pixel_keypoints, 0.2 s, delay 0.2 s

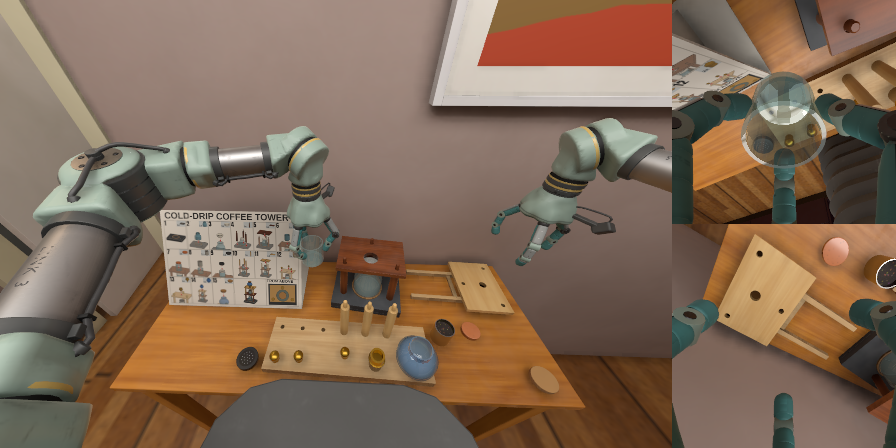R 449 49 544, 0 78 62, -100 -2 2, 105, tips 0 -61 146, 53 30 147, -53 30 147. L -61 55 562, -1 78 62, 100 2 -1, 51, tips 0 34 146, 30 -17 146, -28 -16 146. Base. Camera 645, 0 -78 -62

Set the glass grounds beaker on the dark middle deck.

R712467500711529500655528500t500499500i501500500m500500500 L522453522530514520509513520t500485495i480512492m518510493 B500500500
